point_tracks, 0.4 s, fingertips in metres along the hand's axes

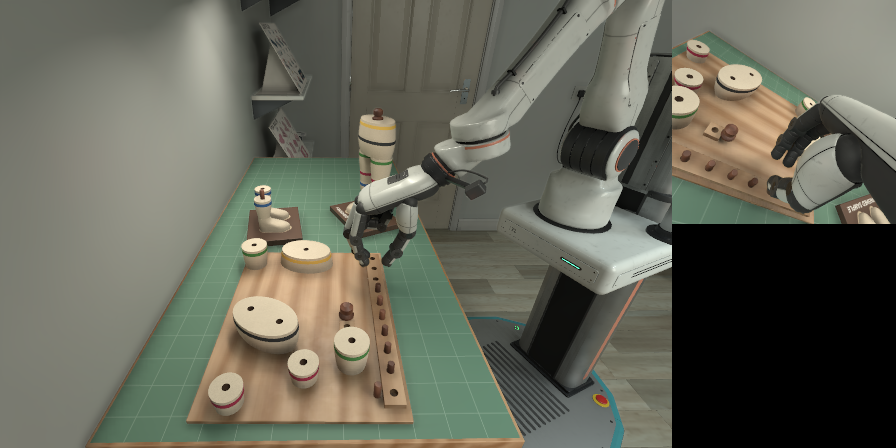R 81 64 684, -9 86 50, -99 -15 8, 23, tips 21 45 176, 34 88 178, 9 88 178, -14 57 94, -30 56 85. Base. Camera 492, 1 -87 -50
0: (384.9, 201.4, 0.625)
1: (385.9, 256.6, 0.683)
2: (364.7, 253.4, 0.686)
3 thumb: (0.021, 0.045, 0.176)
4 index: (0.034, 0.088, 0.178)
5 middle: (0.009, 0.088, 0.178)
6 ring: (-0.014, 0.057, 0.094)
7 little: (-0.030, 0.056, 0.085)
base: (0.000, 0.000, 0.000)

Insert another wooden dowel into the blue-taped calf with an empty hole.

0: (390.9, 206.1, 0.619)
1: (392.1, 261.5, 0.676)
2: (370.6, 258.4, 0.680)
6 ring: (-0.014, 0.057, 0.093)
7 little: (-0.031, 0.056, 0.085)
